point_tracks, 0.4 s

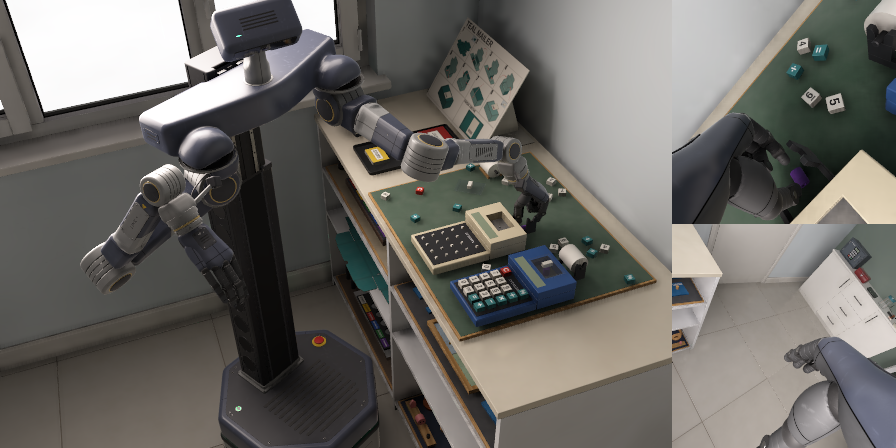R -230 121 1624, 7 78 62, 74 37 -56, 96, tips 15 -12 123, 21 106 124, 4 106 125, -13 107 122, -28 104 102. L 517 -11 2143, -12 79 61, -99 -5 -13, 13, tips 15 -27 124, 15 -66 126, 7 -44 74, -10 -40 66, -22 -39 59. Base. Camera 1406, -7 -78 -62
0: (212.8, 236.8, 1.550)
1: (204.6, 270.4, 1.657)
2: (241.7, 293.9, 1.592)
3: (0.015, -0.012, 0.123)
4: (0.021, 0.106, 0.124)
5: (0.004, 0.106, 0.125)
6: (-0.013, 0.107, 0.122)
7: (-0.028, 0.104, 0.102)
10: (538.1, 182.6, 2.071)
11: (520.1, 218.5, 2.141)
12: (531.7, 219.1, 2.145)
13: (0.015, -0.027, 0.124)
14: (0.015, -0.066, 0.126)
15: (0.007, -0.044, 0.074)
16: (-0.010, -0.040, 0.066)
17: (-0.022, -0.039, 0.059)
base: (0.000, 0.000, 0.000)

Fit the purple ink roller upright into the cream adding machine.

0: (212.8, 236.9, 1.550)
1: (204.6, 270.4, 1.657)
2: (241.7, 294.0, 1.591)
10: (536.8, 188.9, 2.074)
11: (518.1, 223.0, 2.150)
12: (529.8, 223.7, 2.154)
13: (0.015, -0.028, 0.124)
14: (0.015, -0.067, 0.126)
17: (-0.021, -0.039, 0.059)
